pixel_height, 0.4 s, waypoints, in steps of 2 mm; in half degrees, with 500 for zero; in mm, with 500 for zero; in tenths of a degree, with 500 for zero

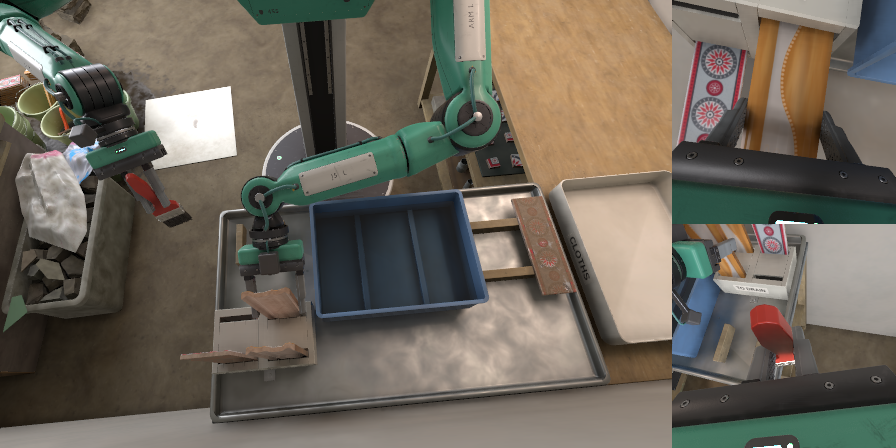R -349 571 292, 31 69 -65, -91 1 -41, 19. L -123 651 113, 8 53 -85, 100 0 10, 75. Base. Camera 1570, -3 92 40, 100 3 0

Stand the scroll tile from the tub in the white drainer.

R156203499500500500481 L280309447500500500490 B500500500
